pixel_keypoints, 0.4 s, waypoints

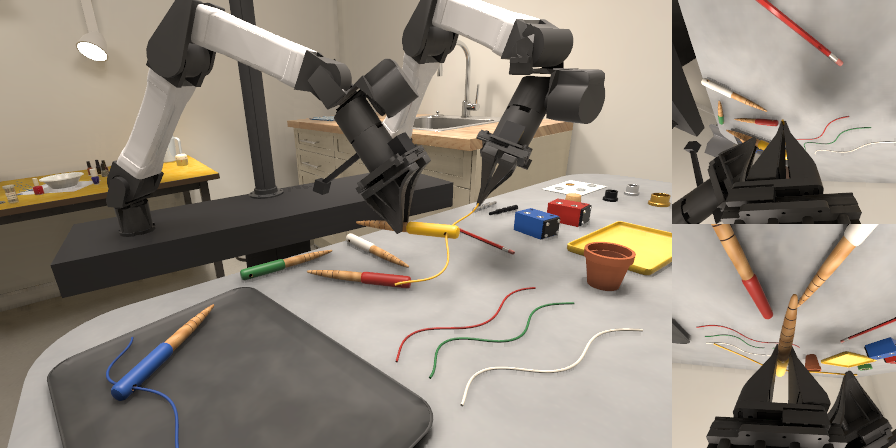R 101 1 612, 55 83 -1, 58 -37 72, 15. L 251 -42 659, -43 89 12, 82 45 -36, 0. Camera 312, -6 -94 -34

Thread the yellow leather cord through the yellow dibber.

R520407500557504503565494497 L677367500648465501639459499
